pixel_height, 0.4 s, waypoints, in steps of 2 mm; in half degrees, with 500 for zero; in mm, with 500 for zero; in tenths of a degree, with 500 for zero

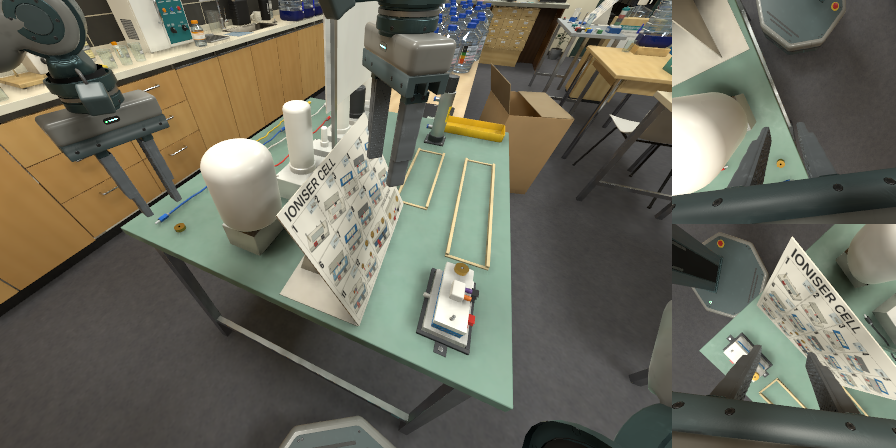R 75 216 344, 0 100 0, -27 0 96, 68. L -314 297 351, 1 100 0, -62 0 -78, 40. Base. Camera 1334, 0 71 70, 100 0 0

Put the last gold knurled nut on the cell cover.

R384162559 L156211478500419501500 B500500500
